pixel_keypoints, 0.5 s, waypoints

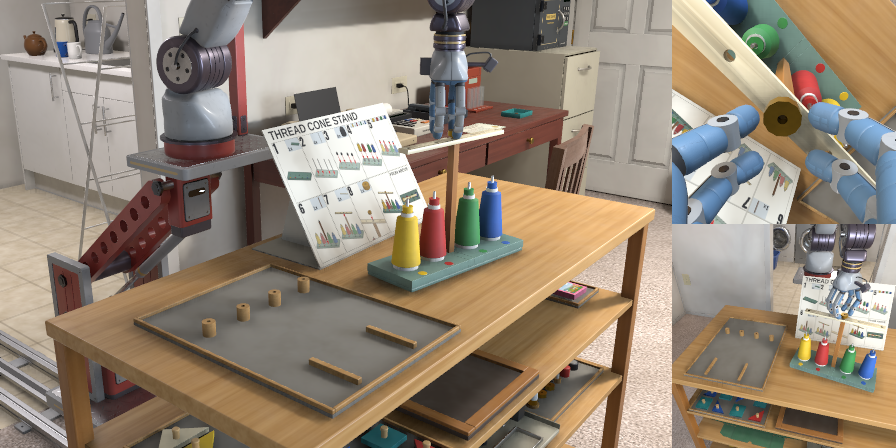R 211 -183 1434, 0 95 32, -1 32 -95, 32, tips 18 -23 146, 18 24 146, -18 23 146, -18 -23 146. Base. Camera 564, 0 -95 -32

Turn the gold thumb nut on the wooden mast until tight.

R619265489603358478626361499t500500500i500500500m500501500r500499500 B500500500
